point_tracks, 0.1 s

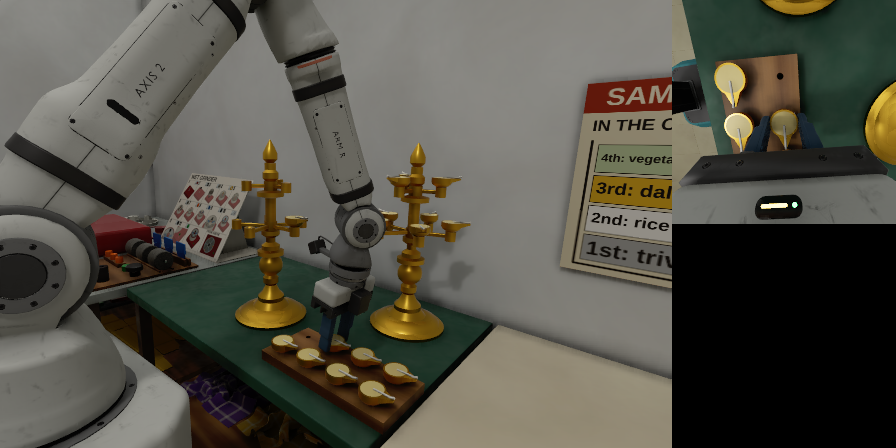R -3 205 647, -18 93 31, 66 -12 75, 39. Camera 369, 3 -98 -20
0: (346.1, 278.3, 0.609)
1: (322.2, 343.4, 0.625)
2: (343.7, 331.7, 0.669)

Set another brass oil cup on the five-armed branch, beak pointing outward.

0: (345.5, 266.9, 0.606)
1: (323.8, 331.4, 0.627)
2: (341.1, 322.7, 0.661)
